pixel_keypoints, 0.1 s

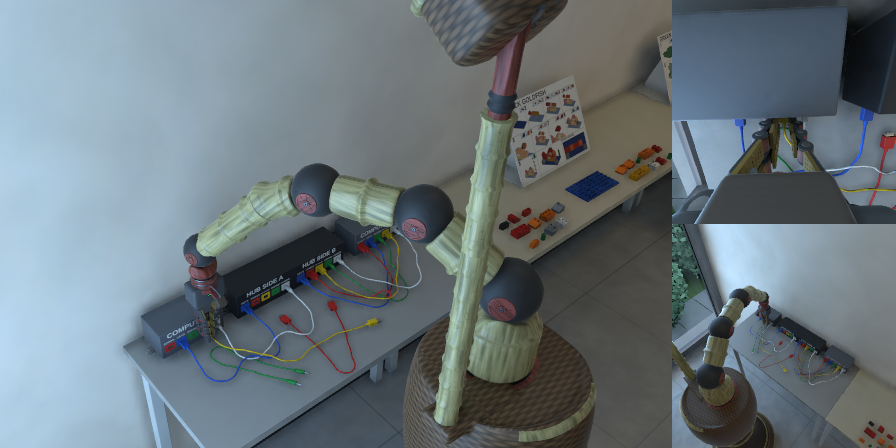R -335 282 1882, -3 79 61, 76 -38 53, 14. Base. Camera 1423, 3 -79 -61

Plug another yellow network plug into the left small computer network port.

R370608500366663497382650502 B500500500
